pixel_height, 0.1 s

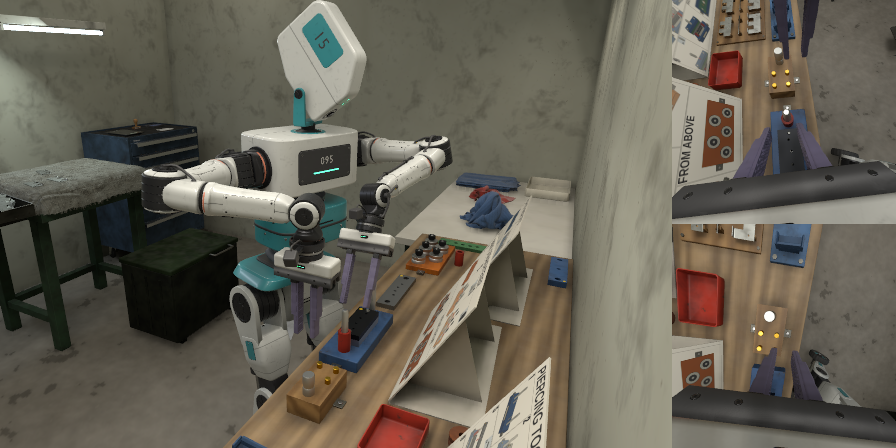R -51 539 879, -1 100 0, -90 -1 44, 26. L 56 545 1016, -18 88 -44, -92 1 39, 46. Base. Camera 687, 1 33 94, 100 -2 0

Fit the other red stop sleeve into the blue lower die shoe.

R317337119500500499498 L368285159505490499499 B500500500
